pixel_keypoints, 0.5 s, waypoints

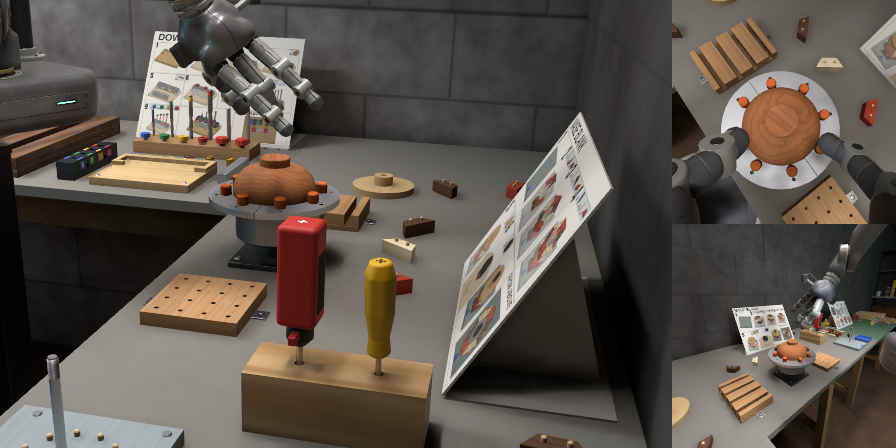R -123 -177 1185, 40 70 60, 63 27 -73, 63, tips 0 -44 176, 30 124 157, 0 42 178, -30 125 157. Camera 478, 3 -94 -33

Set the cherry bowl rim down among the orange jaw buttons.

R360193472386290475416303474t500499500i500500500m500500500r500500500
